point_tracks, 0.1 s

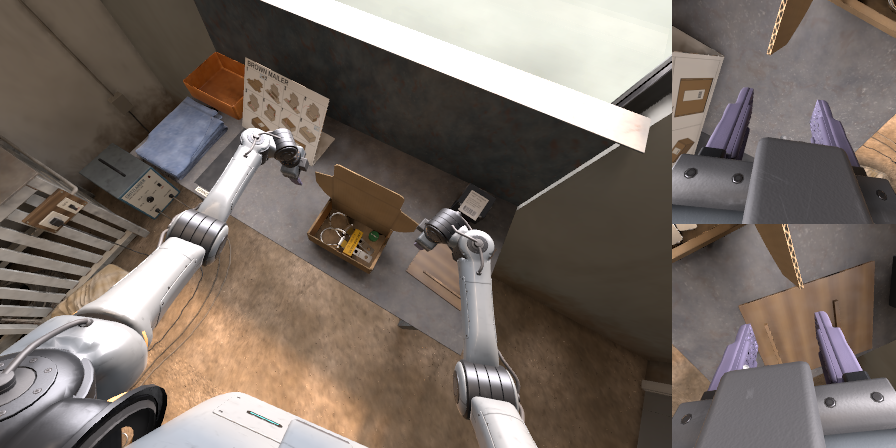R 289 45 831, 11 19 98, 67 -74 7, 57. L -126 -180 917, 11 19 98, -27 95 -16, 57. Base. Camera 1808, 0 -36 -93
0: (434.5, 231.0, 0.714)
1: (416.7, 245.9, 0.828)
2: (432.1, 228.0, 0.834)
10: (290.5, 158.0, 0.800)
11: (296.5, 182.7, 0.911)
12: (302.9, 162.8, 0.923)
base: (0.000, 0.000, 0.000)

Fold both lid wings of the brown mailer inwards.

0: (434.0, 227.9, 0.717)
1: (417.6, 244.6, 0.830)
2: (430.5, 224.1, 0.838)
10: (293.4, 156.6, 0.802)
11: (297.4, 181.3, 0.914)
12: (307.2, 161.8, 0.924)
